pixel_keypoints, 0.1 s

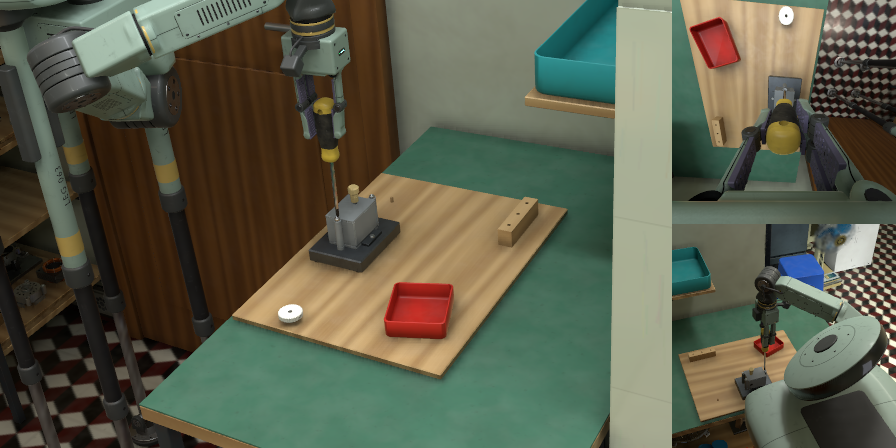R -15 -151 1685, 11 85 52, -88 -15 44, 31. Base. Camera 1008, -11 -85 -52

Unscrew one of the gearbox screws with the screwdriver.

R479242501495353505483350497 B500500500
